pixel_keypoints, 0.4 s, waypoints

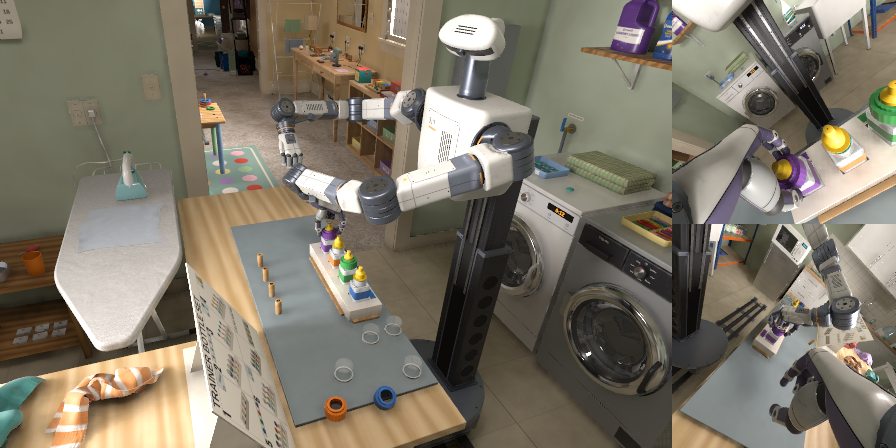R -145 -186 1584, -4 87 50, 35 48 -81, 16, tips 15 25 124, 15 69 126, 6 43 74, -10 40 66, -22 39 59. L -21 23 1443, -4 86 50, -93 15 -33, 49, tips 16 -13 125, 24 -77 125, 6 -77 125, -10 -41 57, -22 -41 52. Base. Camera 866, 4 -86 -50

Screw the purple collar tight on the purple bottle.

R459373500457420497460423503t500500500i500500500m500500500r500500500l500500499 L494459500487516486498502513t499503500i500493500m500494500r500499505l500501505 B500500500
